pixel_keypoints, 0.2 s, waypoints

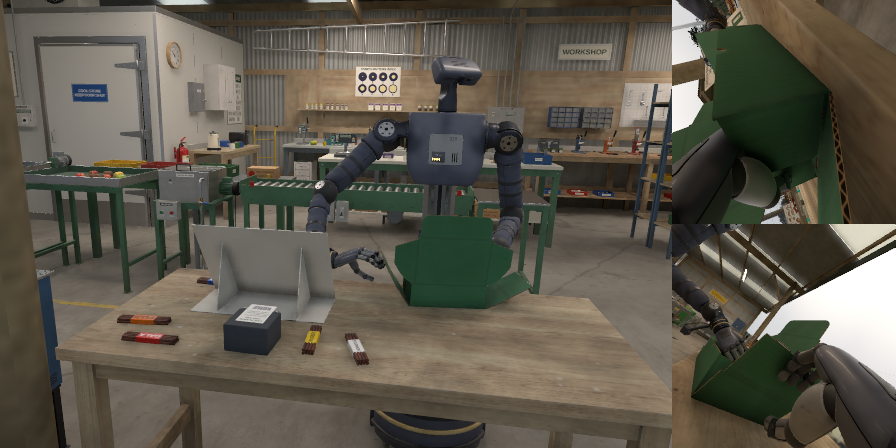R 132 157 1630, 78 62 -9, 56 -76 -34, 47, tips 15 17 124, 21 77 125, 4 79 125, -12 78 121, -28 80 109. L 472 219 1593, 1 66 -75, 100 1 3, 0, tips 12 -43 121, 21 -56 125, 4 -56 125, -14 -54 123, -28 -53 110. Base. Camera 611, 2 -97 -23

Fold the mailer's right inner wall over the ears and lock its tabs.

R517534488540578492553553492t500495500i500504500m500507500r500504500l500504500 L635565502646604500640604500t505485494i499511496m501505498r501507497l500499500 B500500500
